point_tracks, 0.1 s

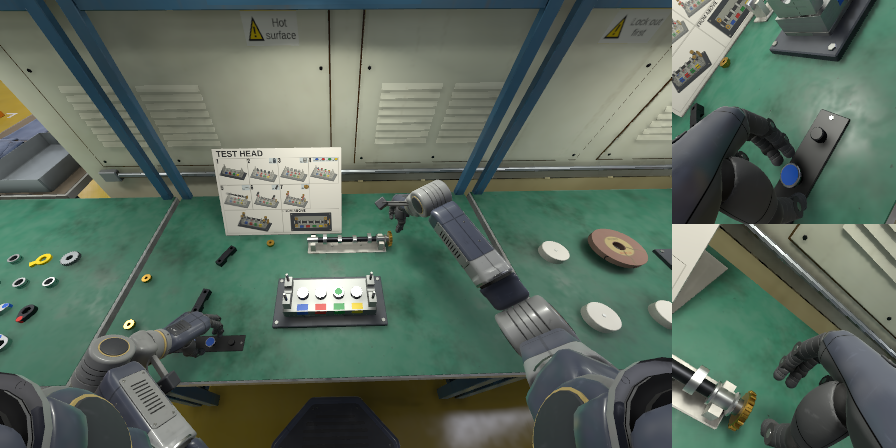R 190 -6 781, 0 66 75, -4 -75 66, 40, tips 15 19 124, 24 74 126, 6 74 125, -10 40 66, -21 39 60. L -330 306 644, 0 66 75, -48 66 -58, 36, tips 15 -21 124, 24 -73 126, 7 -72 125, -10 -40 66, -22 -39 59. Base. Camera 710, 0 -66 -75
0: (403.3, 192.8, 0.691)
1: (397.2, 228.5, 0.762)
2: (393.3, 214.3, 0.801)
3: (0.015, 0.019, 0.124)
4: (0.024, 0.074, 0.126)
5: (0.006, 0.074, 0.125)
6: (-0.010, 0.040, 0.066)
7: (-0.021, 0.039, 0.060)
10: (187.4, 324.6, 0.553)
11: (199.7, 351.0, 0.628)
12: (216.4, 330.9, 0.660)
13: (0.015, -0.021, 0.124)
14: (0.024, -0.073, 0.126)
15: (0.007, -0.072, 0.125)
16: (-0.010, -0.040, 0.066)
17: (-0.022, -0.039, 0.059)
base: (0.000, 0.000, 0.000)

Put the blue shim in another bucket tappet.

0: (403.3, 192.8, 0.691)
1: (397.2, 228.6, 0.762)
2: (393.3, 214.3, 0.801)
3: (0.015, 0.019, 0.125)
6: (-0.010, 0.040, 0.065)
10: (187.4, 324.6, 0.553)
11: (199.9, 350.6, 0.628)
12: (216.0, 331.2, 0.659)
13: (0.015, -0.023, 0.124)
14: (0.024, -0.070, 0.126)
15: (0.007, -0.070, 0.125)
